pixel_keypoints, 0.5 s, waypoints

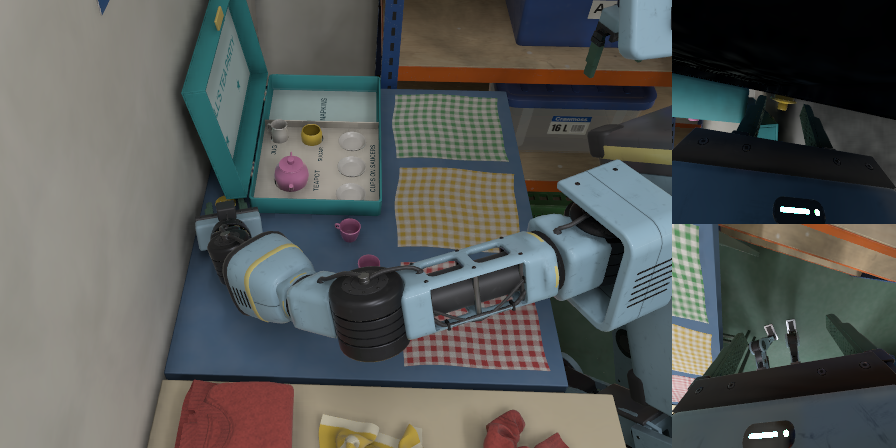R 547 -317 1326, 0 66 75, 90 -32 28, 110. L -207 -32 1269, -21 -41 89, -97 16 -15, 48. Base. Camera 948, 0 -66 -75

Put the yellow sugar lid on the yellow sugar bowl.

R795176500 L393503511 B500500500
